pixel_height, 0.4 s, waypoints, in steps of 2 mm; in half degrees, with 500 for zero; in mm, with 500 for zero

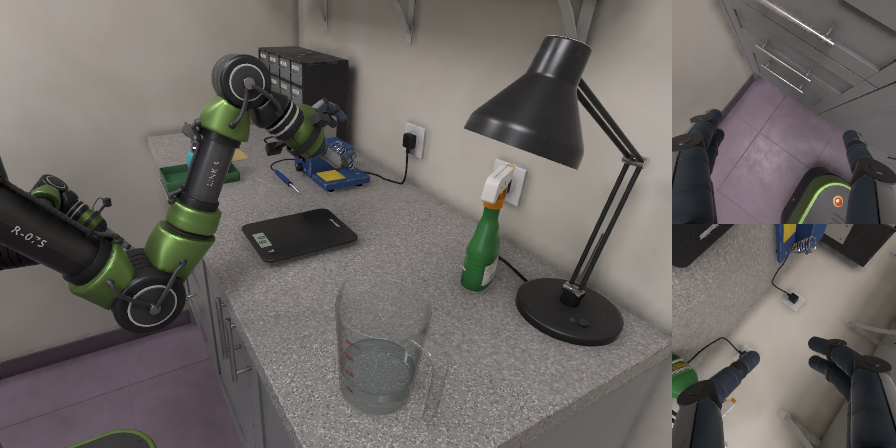R 17 234 775, 55 30 78, -38 -74 56, 53, tips 0 -36 146, 12 34 146, -12 34 146. L -661 695 1144, 26 87 43, 85 0 -52, 126, tips 0 75 145, 12 -74 147, -12 -74 147. Camera 1397, 1 47 88, 100 -2 0

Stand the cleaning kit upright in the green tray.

R400135591447488486499t500500500i500500500m500500500 L116242351
